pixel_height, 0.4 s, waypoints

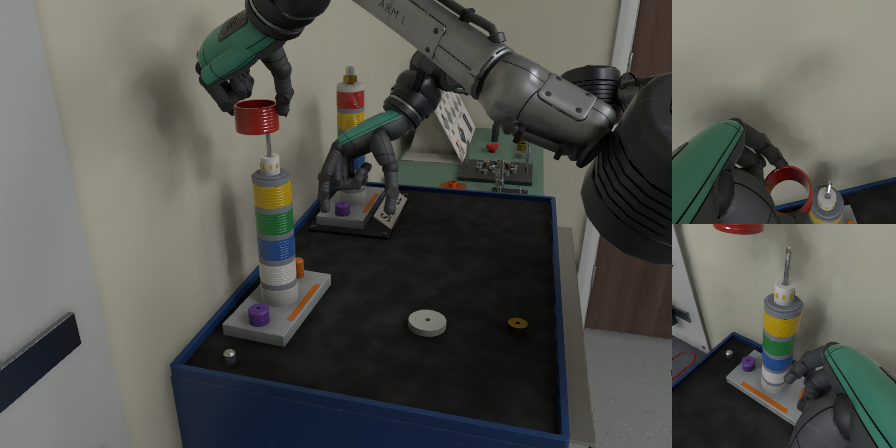R 20 311 753, -6 87 -50, -99 0 12, 49, tips 15 3 125, 15 90 125, 6 44 74, -10 40 65, -21 39 60. L -97 154 676, 10 87 49, 98 -1 -19, 29, tips 15 -15 125, 15 -73 126, 6 -45 63, -10 -42 56, -22 -42 51. Base. Camera 461, -1 41 91, 100 3 0

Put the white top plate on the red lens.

R420271066500485500501t500500500i500500500m499500500r500500500l500500500 L254100308500499501485t501484498i502516497r500500500l500500500 B500500500
